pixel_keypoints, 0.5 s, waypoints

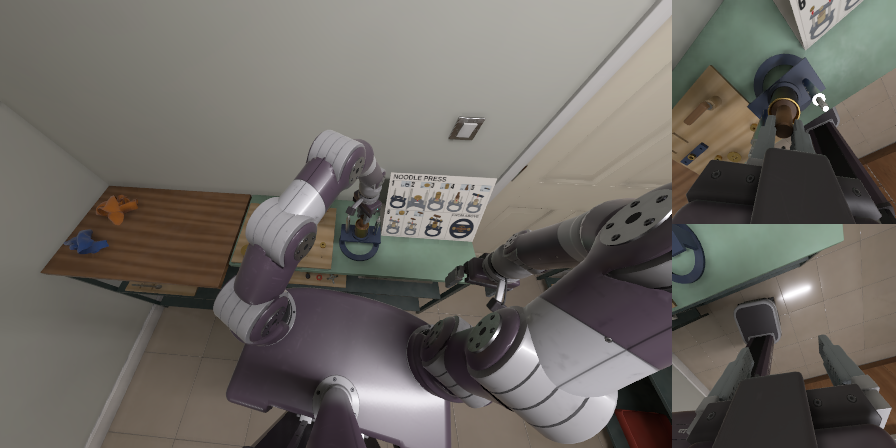R 358 167 602, 0 52 85, 97 20 -12, 94. L 106 -25 855, -1 52 85, 58 69 -42, 25. Camera 933, 0 -52 -85

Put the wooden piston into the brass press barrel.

R658568500 L530468539528500537523492531
